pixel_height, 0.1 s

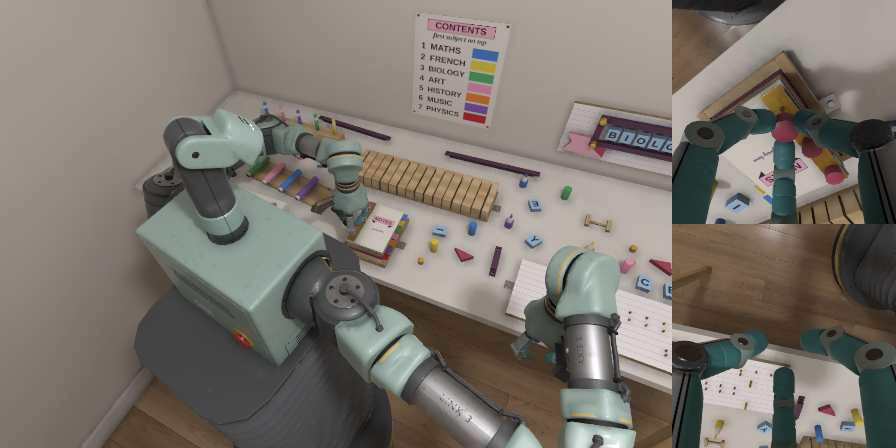R 284 782 323, -1 100 0, -73 0 68, 30, tips 0 -23 146, 20 12 147, -20 11 146. L -50 900 735, 0 100 0, -84 0 54, 16, tips 0 17 146, 14 -8 146, -14 -8 146. Base. Camera 996, -8 77 63, 99 10 0

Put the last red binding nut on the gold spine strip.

R537348214t500500500i500500500m500500500 L352225088500500500485t500487493i485509491m515510491 B500500500
